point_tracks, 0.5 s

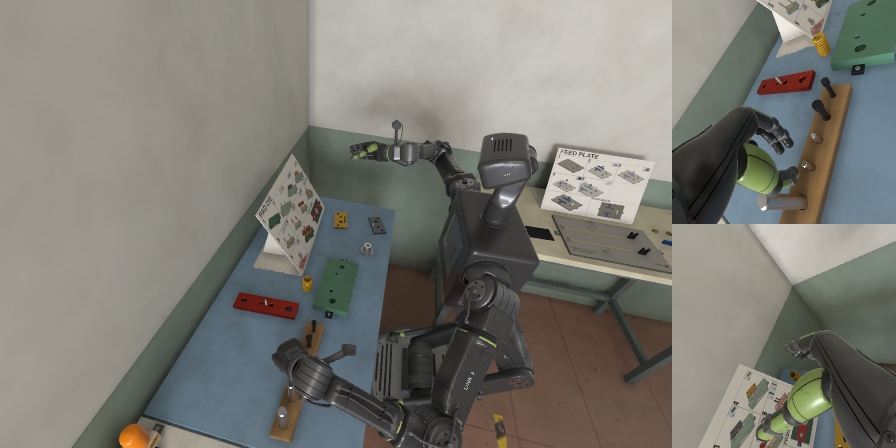R 67 -275 1193, -97 21 14, 1 -51 86, 96, tips 15 -12 123, 21 106 124, 4 106 125, -13 107 122, -28 104 102. L -102 370 802, -8 72 69, 53 62 -59, 24, tips 15 -27 124, 24 -67 126, 6 -66 125, -10 -40 66, -21 -39 60. Base. Camera 1758, 6 -75 -66
0: (383.1, 144.2, 1.176)
1: (352.9, 156.8, 1.143)
2: (351.9, 147.4, 1.243)
3: (0.015, -0.012, 0.123)
4: (0.021, 0.106, 0.124)
5: (0.004, 0.106, 0.125)
6: (-0.013, 0.107, 0.122)
7: (-0.028, 0.104, 0.102)
10: (295.3, 344.6, 0.719)
11: (299.7, 373.1, 0.789)
12: (292.0, 358.0, 0.815)
13: (0.015, -0.027, 0.124)
14: (0.024, -0.067, 0.126)
15: (0.006, -0.066, 0.125)
16: (-0.010, -0.040, 0.066)
17: (-0.021, -0.039, 0.060)
base: (0.000, 0.000, 0.000)

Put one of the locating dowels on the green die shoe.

10: (297.5, 352.9, 0.744)
11: (300.8, 379.1, 0.815)
12: (294.1, 365.6, 0.838)
13: (0.015, -0.028, 0.124)
14: (0.024, -0.066, 0.126)
15: (0.006, -0.065, 0.125)
17: (-0.021, -0.040, 0.060)
